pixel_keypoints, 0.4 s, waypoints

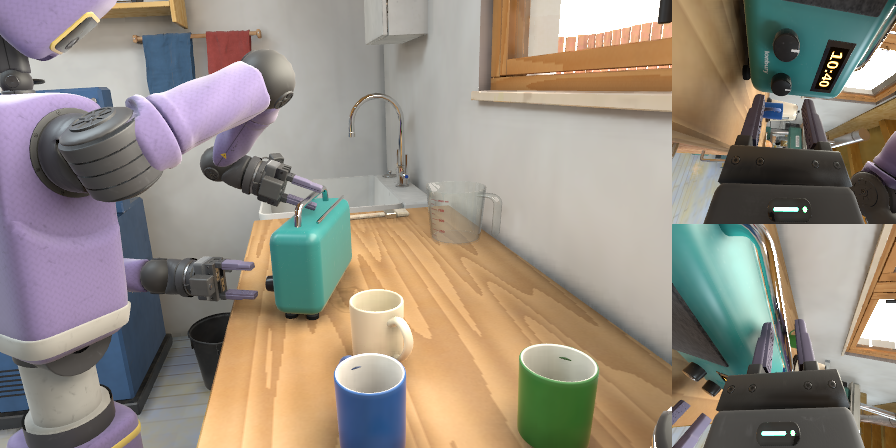R -42 -49 858, 95 33 1, 31 -88 -36, 24. L -151 97 824, 96 2 -27, -6 -96 -27, 42. Camera 372, -6 -96 -28

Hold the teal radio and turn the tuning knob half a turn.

R413426498473474500480441500 L368582487430562490433611490
